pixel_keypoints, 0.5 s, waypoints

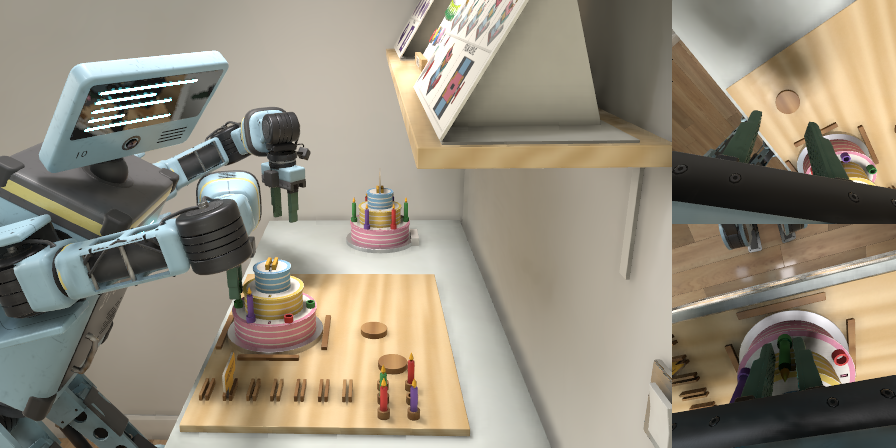R -207 137 1358, 3 95 32, 5 -32 95, 22. L -121 -23 1569, 3 95 32, 67 22 -71, 50. Base. Camera 676, -2 -95 -32

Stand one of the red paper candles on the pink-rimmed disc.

R395492491398580491402568491 L446411500458489500440480500 B500500500
